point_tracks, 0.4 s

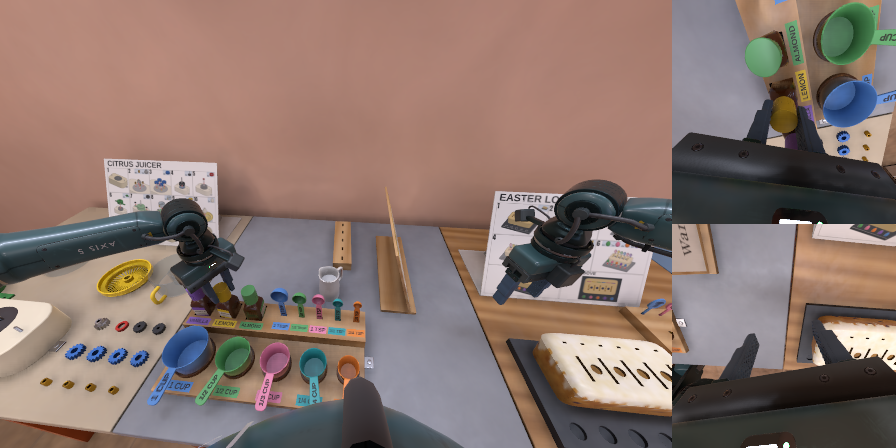R 363 139 447, 0 80 60, 98 -13 17, 71. L -265 157 521, 0 79 61, -56 51 -66, 30. Base. Head 5 38. Camera 569, 0 -79 -61
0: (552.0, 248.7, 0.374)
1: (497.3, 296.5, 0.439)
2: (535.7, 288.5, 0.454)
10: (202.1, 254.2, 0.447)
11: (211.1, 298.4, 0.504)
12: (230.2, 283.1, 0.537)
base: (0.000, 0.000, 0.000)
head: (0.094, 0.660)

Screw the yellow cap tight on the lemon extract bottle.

0: (551.6, 248.5, 0.375)
1: (497.0, 296.4, 0.440)
2: (535.5, 288.3, 0.455)
10: (202.5, 255.2, 0.449)
11: (216.3, 292.0, 0.521)
12: (225.4, 290.6, 0.524)
